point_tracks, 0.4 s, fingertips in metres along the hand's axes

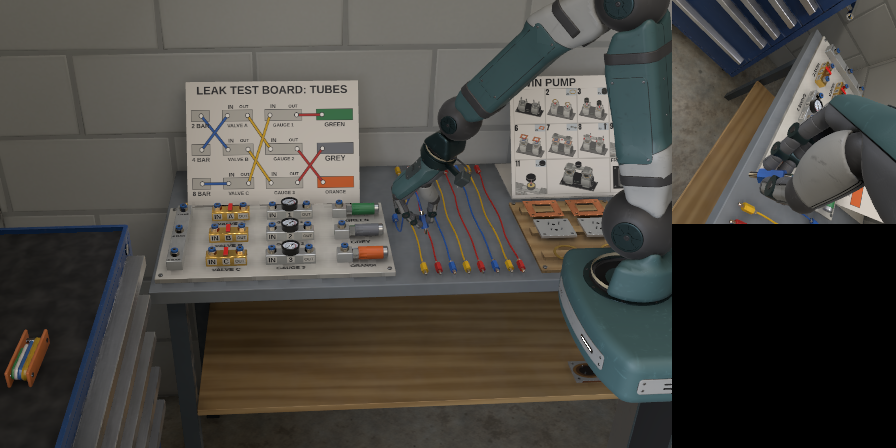R 163 -11 1544, 30 69 66, -95 14 28, 5, tips 16 34 124, 24 53 125, 7 56 125. Base. Camera 1797, 0 -86 -52
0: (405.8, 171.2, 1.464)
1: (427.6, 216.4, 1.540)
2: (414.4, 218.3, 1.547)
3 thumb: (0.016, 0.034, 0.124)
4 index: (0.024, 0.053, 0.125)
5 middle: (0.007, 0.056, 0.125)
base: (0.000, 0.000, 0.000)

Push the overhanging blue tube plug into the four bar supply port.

0: (402.6, 121.9, 1.411)
1: (427.6, 171.8, 1.483)
2: (417.0, 174.4, 1.488)
3 thumb: (0.017, 0.047, 0.120)
4 index: (0.023, 0.049, 0.124)
5 middle: (0.006, 0.049, 0.122)
